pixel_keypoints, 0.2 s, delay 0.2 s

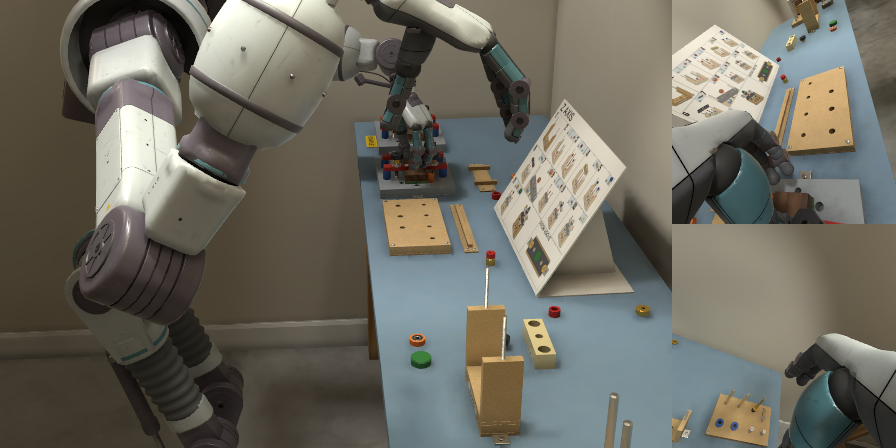R 134 -122 1064, 4 90 43, 97 7 -24, 119, tips 21 -14 152, 30 130 154, 6 130 155. L 186 -160 2237, 2 91 42, -52 -35 78, 43, tips 12 -24 153, 34 -86 155, 9 -87 155. Base. Camera 1696, -3 -91 -42

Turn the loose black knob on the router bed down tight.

R612189499553339499672346499t500500500i500500500m500500500 L561333497555399496567408499t510490500i500500500m500500500 B500500500
